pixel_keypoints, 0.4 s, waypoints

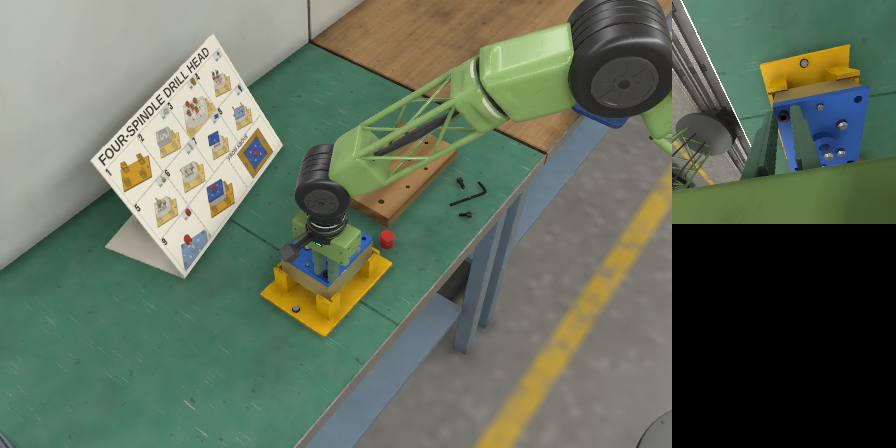R -16 93 1366, 0 66 75, -82 -43 37, 18. Base. Camera 1202, 0 -66 -75

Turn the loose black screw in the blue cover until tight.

R489510500501574506479576495 B500500500
